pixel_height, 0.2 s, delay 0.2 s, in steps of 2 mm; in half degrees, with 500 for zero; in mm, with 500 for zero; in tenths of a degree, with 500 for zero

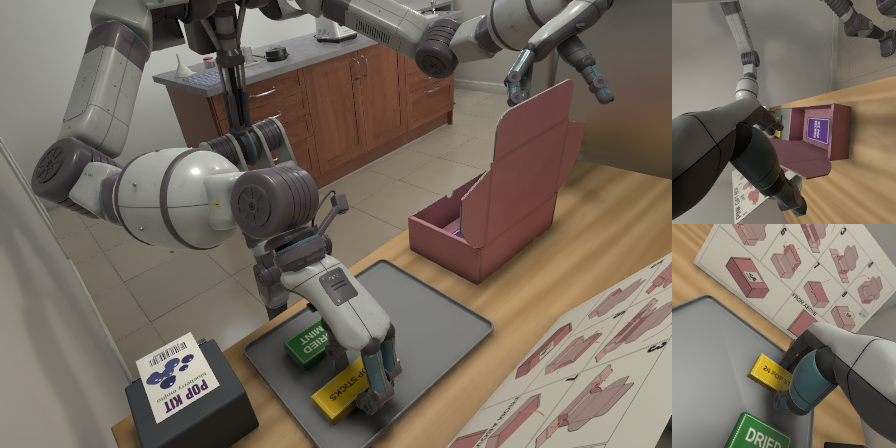R -34 456 343, -8 99 -7, 64 0 -77, 39, tips 21 27 153, 30 86 155, 6 87 154. L 355 254 706, 2 78 -62, 100 -2 0, 119, tips 21 14 152, 30 -127 154, 6 -130 154. Base. Camera 1363, -7 54 84, 99 14 0

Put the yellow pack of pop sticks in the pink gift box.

R355369458500500500485t503517497i500489497m500495499 L560101554500500500499t501500500i500498499m500500500 B500500500
